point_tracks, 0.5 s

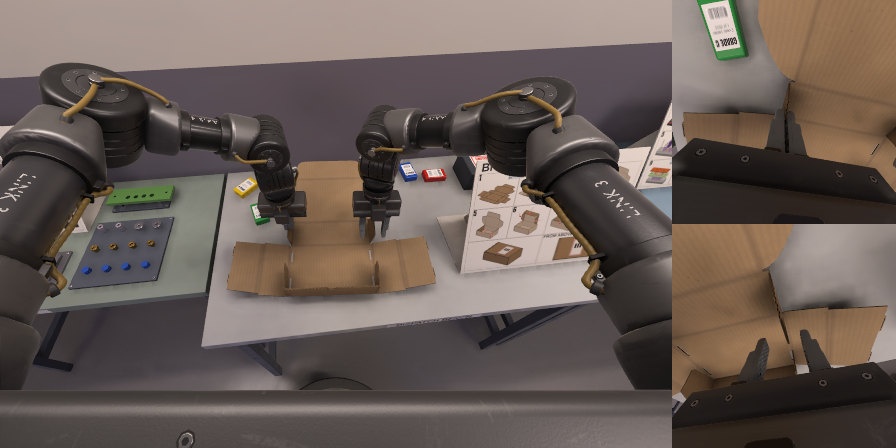R 97 22 738, 1 74 68, 100 -3 2, 45. L -128 2 755, 0 51 86, 100 -2 2, 2. Base. Head 0 54. Camera 688, 0 -58 -81
0: (375.9, 194.6, 0.657)
1: (359.6, 231.5, 0.737)
2: (384.0, 230.8, 0.739)
10: (280.5, 197.7, 0.653)
11: (291.8, 223.8, 0.756)
12: (283.7, 224.0, 0.755)
base: (0.000, 0.000, 0.000)
head: (0.000, 0.951)

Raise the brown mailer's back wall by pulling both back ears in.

0: (376.0, 194.6, 0.657)
1: (359.7, 231.5, 0.737)
2: (384.0, 230.8, 0.739)
10: (278.8, 218.8, 0.623)
11: (291.0, 229.8, 0.740)
12: (283.4, 230.0, 0.740)
